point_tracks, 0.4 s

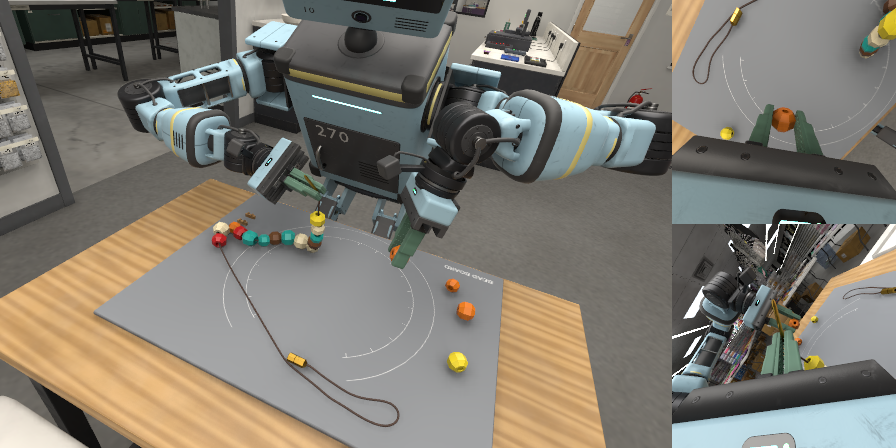R -34 -58 635, 75 43 -50, -57 81 -16, 4. L 100 47 588, -36 82 45, 0 -48 88, 29. Base. Camera 475, 11 -82 -56
0: (269.4, 165.5, 0.695)
1: (319.0, 184.4, 0.637)
2: (311.2, 195.2, 0.633)
10: (433.0, 188.0, 0.534)
11: (395.1, 244.1, 0.610)
12: (399.8, 261.0, 0.567)
base: (0.000, 0.000, 0.000)

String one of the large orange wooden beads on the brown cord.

0: (274.1, 161.7, 0.685)
1: (324.3, 181.4, 0.627)
2: (317.6, 190.7, 0.623)
10: (421.8, 140.0, 0.530)
11: (364.8, 198.1, 0.570)
12: (370.1, 205.2, 0.554)
base: (0.000, 0.000, -0.001)
